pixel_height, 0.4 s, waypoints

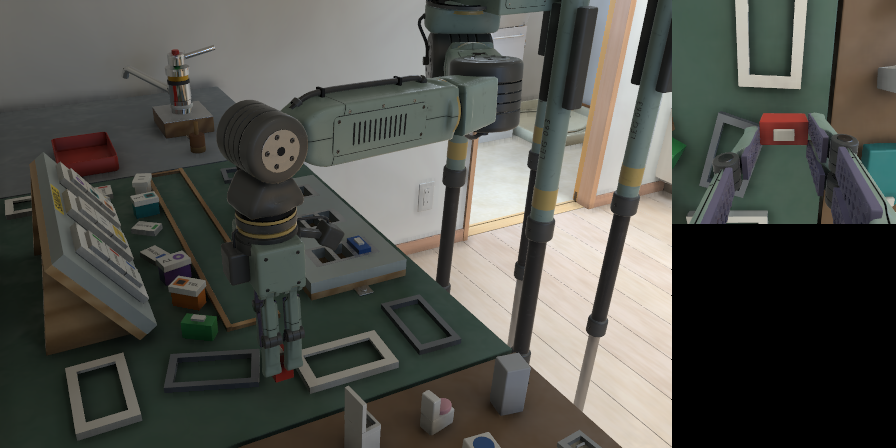R -71 466 589, 0 100 -1, 43 -1 -90, 42. Base. Camera 540, 0 47 88, 100 0 0

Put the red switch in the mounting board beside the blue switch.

R310261099501500500488 B500500500
